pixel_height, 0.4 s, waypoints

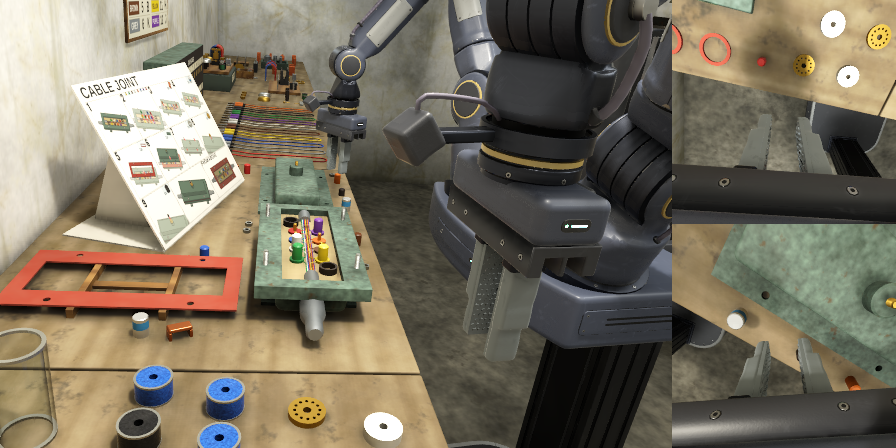R 34 342 1177, 0 100 0, -69 0 72, 26. L 133 211 336, 1 100 0, -24 0 97, 23. Base. Camera 427, 4 38 92, 100 -9 0

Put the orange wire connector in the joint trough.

R337163051500539500500 L489328217 B500500500
